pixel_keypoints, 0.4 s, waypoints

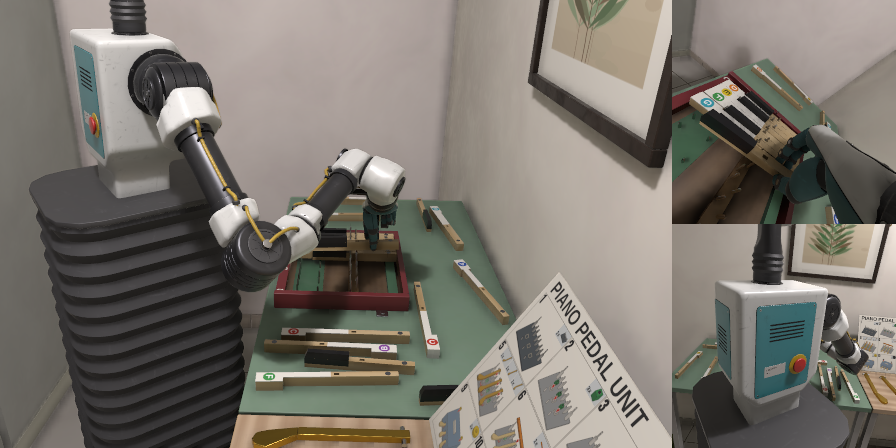R 83 41 1310, 3 89 45, -2 -45 89, 7, tips 15 35 124, 23 58 125, 6 57 125, -10 43 56, -22 42 51. Base. Camera 665, 2 -91 -42

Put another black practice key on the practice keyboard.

R534457504535533506535526501t500514495i499493498m500492496r500500500l501499501 B500500500
